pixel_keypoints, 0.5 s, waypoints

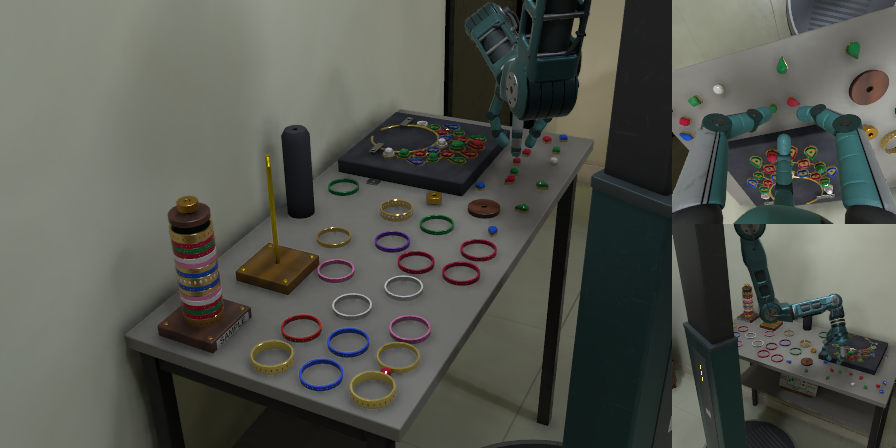R 340 -152 1580, 4 87 49, -95 18 -24, 35, tips 0 -26 152, 23 13 153, -22 13 152. Base. Camera 739, -5 -87 -49

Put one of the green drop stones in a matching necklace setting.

R710318488720405488689411490t500500500i500500500m500500500 B500500500
